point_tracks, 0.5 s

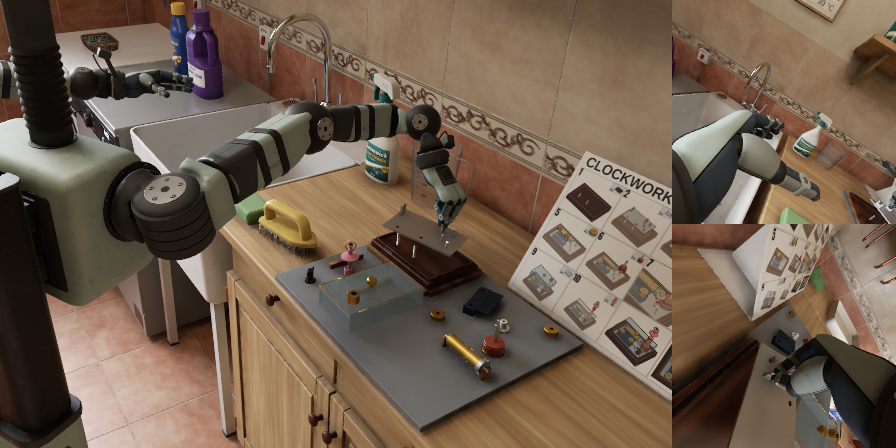R 215 -3 1287, -11 85 52, 58 48 -66, 0, tips 10 35 103, 15 40 105, 5 38 52, -9 36 47. L -356 -307 1462, 93 32 -19, -33 47 -82, 81, tips 13 10 103, 18 -89 104, 3 -89 105, -11 -90 102. Base. Camera 761, 3 -86 -51
0: (455.8, 167.8, 1.225)
1: (440.0, 219.3, 1.294)
2: (446.9, 224.2, 1.281)
3: (0.010, 0.035, 0.103)
4: (0.015, 0.040, 0.105)
5: (0.005, 0.038, 0.052)
6: (-0.009, 0.036, 0.047)
10: (130.4, 72.0, 1.485)
11: (164.5, 93.4, 1.421)
12: (188.2, 80.2, 1.503)
13: (0.013, 0.010, 0.103)
14: (0.018, -0.089, 0.104)
15: (0.003, -0.089, 0.105)
16: (-0.011, -0.090, 0.102)
base: (0.000, 0.000, 0.000)

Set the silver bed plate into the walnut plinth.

0: (456.0, 169.9, 1.225)
1: (440.1, 220.6, 1.296)
2: (445.4, 226.1, 1.281)
3: (0.017, 0.061, 0.089)
4: (0.020, 0.014, 0.087)
6: (-0.009, 0.035, 0.048)
10: (130.3, 71.9, 1.485)
11: (164.4, 93.3, 1.420)
12: (188.2, 80.2, 1.503)
